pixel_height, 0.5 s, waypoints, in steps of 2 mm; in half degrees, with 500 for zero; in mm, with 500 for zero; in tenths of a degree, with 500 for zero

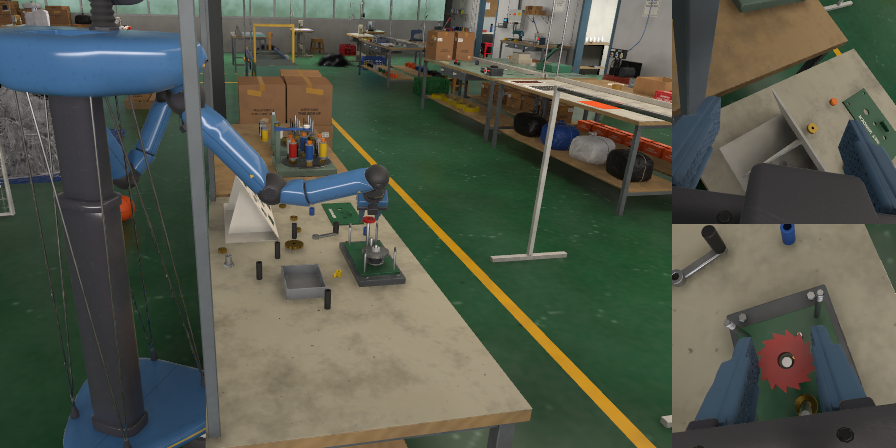R 127 664 1743, -4 78 62, 100 0 6, 41. L -475 463 2183, 55 54 63, 82 -25 -51, 94. Base. Camera 1621, 1 37 93, 100 -3 0

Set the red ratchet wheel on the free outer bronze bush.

R367228454500500500490 L210122579 B500500500
